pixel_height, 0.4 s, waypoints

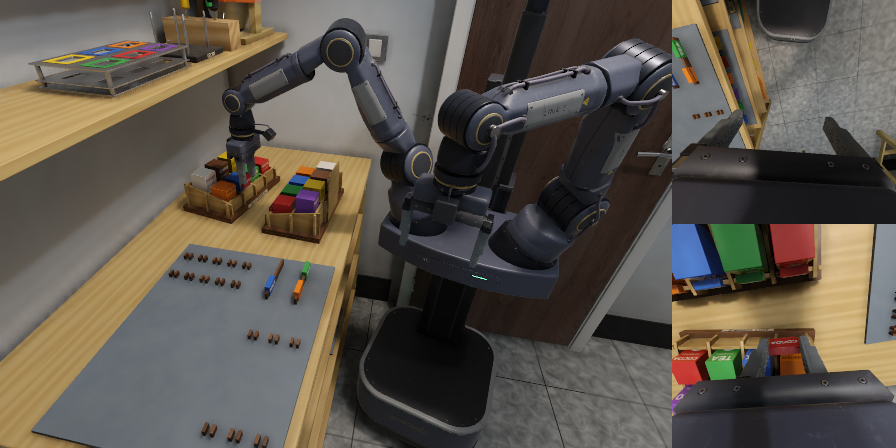R -238 518 983, 0 100 -1, -29 0 -96, 41. L 193 387 503, 0 100 0, 90 0 -44, 110. Base. Camera 655, 3 57 82, 100 -5 0

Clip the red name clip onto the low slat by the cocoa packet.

R264150145501507500494 L437247267 B500500500
